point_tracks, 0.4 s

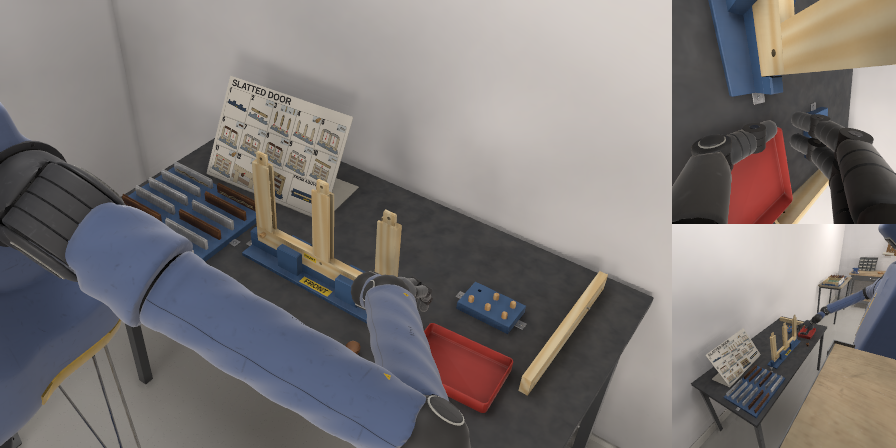R 174 195 1722, 41 24 88, 56 -83 -4, 17, tips 0 -20 177, 15 18 178, -15 19 178. Base. Camera 1331, 0 -77 -64
0: (393.8, 300.9, 1.616)
1: (407.1, 315.3, 1.723)
2: (416.2, 302.1, 1.721)
3: (0.000, -0.020, 0.177)
4: (0.015, 0.018, 0.178)
5: (-0.015, 0.019, 0.178)
base: (0.000, 0.000, 0.000)

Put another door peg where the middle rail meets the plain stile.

0: (436.6, 273.6, 1.640)
1: (441.3, 301.9, 1.735)
2: (447.0, 288.0, 1.748)
3: (0.000, -0.021, 0.177)
